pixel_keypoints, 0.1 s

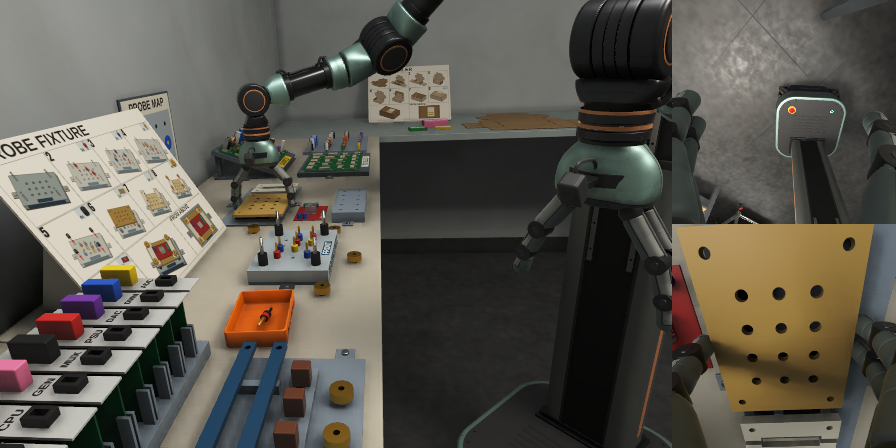R -170 -53 1090, 5 94 34, -100 2 9, 111, tips 0 -66 146, 12 62 147, -12 62 147. L 260 61 474, 5 94 35, -61 -25 75, 126, tips 0 75 145, 12 -74 147, -12 -74 147. Base. Camera 348, -5 -94 -35

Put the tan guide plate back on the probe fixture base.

R422391500451464501405466499t500526503i500480502m500481502 L768416500685554500832627500 B500500500
